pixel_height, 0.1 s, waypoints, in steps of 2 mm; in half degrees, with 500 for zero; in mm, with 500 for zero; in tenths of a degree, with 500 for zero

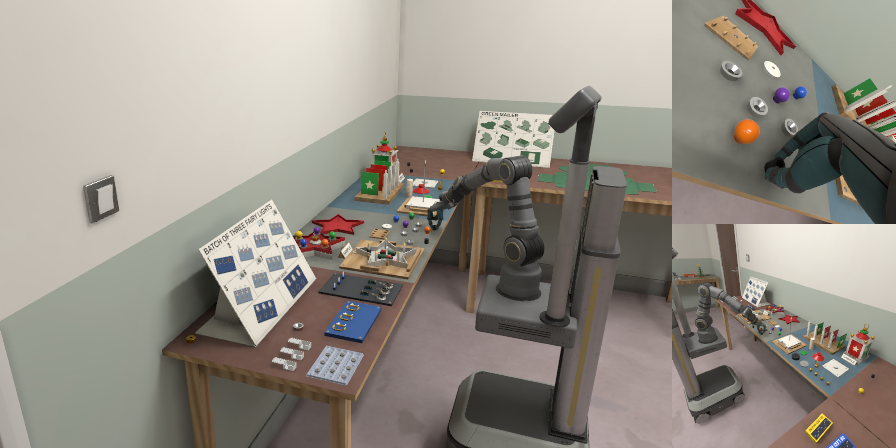R 393 841 2107, 0 100 0, -76 0 65, 3, tips 12 28 105, 13 51 105, 6 37 57. Base. Camera 1640, 0 37 93, 100 1 0

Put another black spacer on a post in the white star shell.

R434225399501500500497t501515495i502487495m500500500 B500501500
